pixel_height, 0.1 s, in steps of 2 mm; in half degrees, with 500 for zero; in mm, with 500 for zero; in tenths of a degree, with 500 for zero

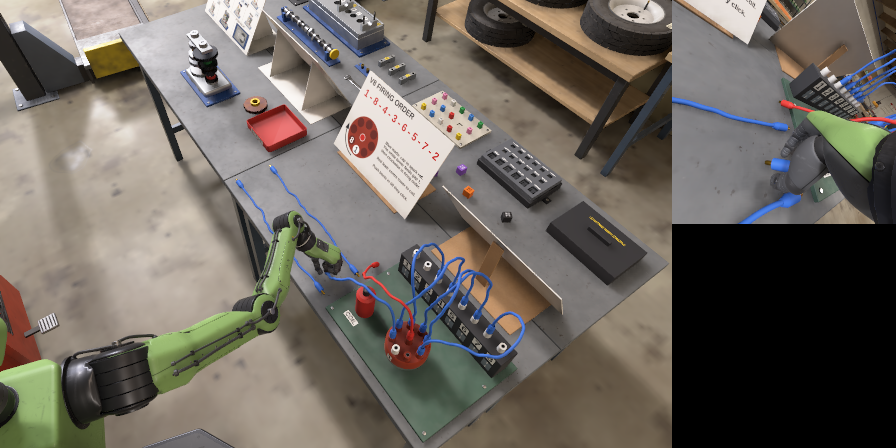R -21 1265 736, 0 98 -21, 100 -1 -5, 16, tips 15 25 125, 15 69 126, 6 43 74, -10 40 66. Base. Camera 2113, 0 81 58, 100 0 0

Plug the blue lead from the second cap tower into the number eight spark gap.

R327270424500500500499t500501500i500499500m500500500r500500500 B500500500
